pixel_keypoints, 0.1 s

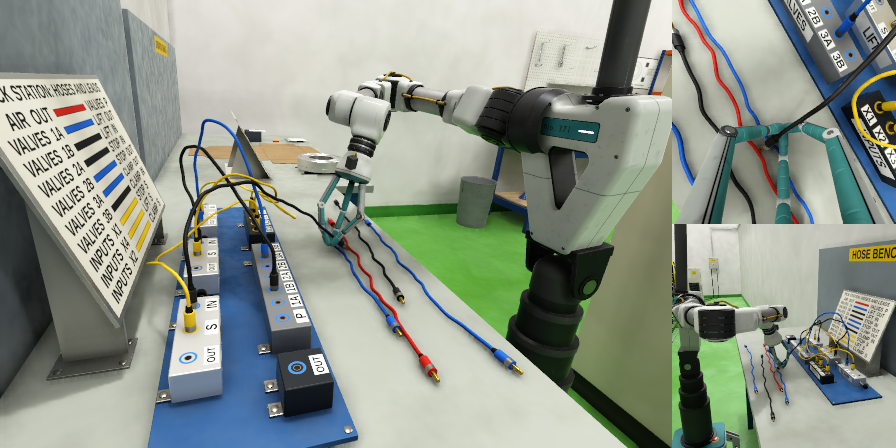R -12 38 827, -32 95 3, -75 -27 60, 0, tips 0 -6 198, 3 1 200, -5 2 199. Base. Camera 354, 6 -94 -35

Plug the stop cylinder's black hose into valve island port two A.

R514435502500513484488507496t500513495i479488490m519490491 B500500500
